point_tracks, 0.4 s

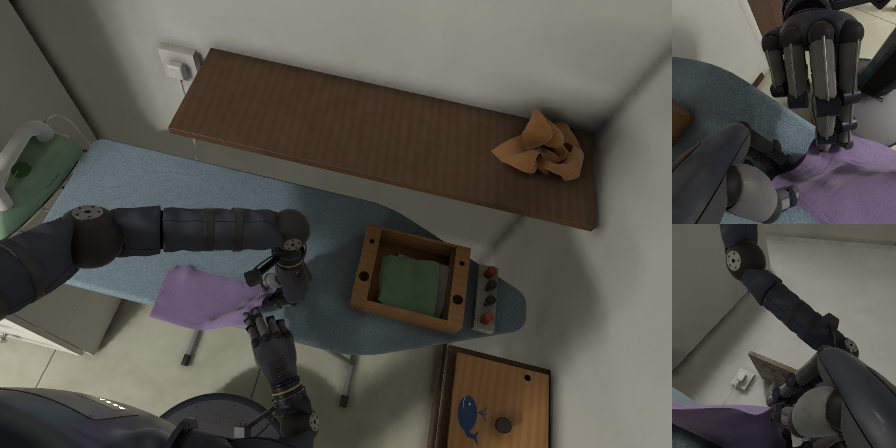R -164 183 893, -40 -65 65, -5 -69 -72, 0, tips 14 39 125, 25 48 125, 6 50 127, -11 43 56, -22 42 51. L -141 146 961, -59 24 77, -60 -77 -22, 5, tips 16 -35 124, 24 -56 125, 6 -53 126, -10 -40 66, -21 -39 59. Base. Camera 1833, 7 -47 -88
0: (270.3, 367.5, 0.816)
1: (252.7, 318.2, 0.901)
2: (250.8, 312.7, 0.886)
3: (0.014, 0.039, 0.125)
4: (0.025, 0.048, 0.125)
5: (0.006, 0.050, 0.127)
6: (-0.011, 0.043, 0.056)
7: (-0.022, 0.042, 0.051)
10: (298.4, 283.8, 0.868)
11: (264.9, 287.2, 0.958)
12: (272.3, 295.8, 0.964)
13: (0.016, -0.035, 0.124)
14: (0.024, -0.056, 0.125)
15: (0.006, -0.053, 0.126)
16: (-0.010, -0.040, 0.066)
17: (-0.021, -0.039, 0.059)
base: (0.000, 0.000, 0.000)

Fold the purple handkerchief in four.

3: (0.018, 0.066, 0.114)
4: (0.020, 0.036, 0.120)
5: (0.005, 0.035, 0.118)
6: (-0.010, 0.043, 0.056)
7: (-0.021, 0.041, 0.051)
10: (299.6, 284.4, 0.868)
11: (266.7, 288.5, 0.958)
12: (272.7, 295.4, 0.963)
13: (0.015, -0.041, 0.124)
14: (0.024, -0.048, 0.125)
15: (0.006, -0.047, 0.126)
16: (-0.010, -0.040, 0.065)
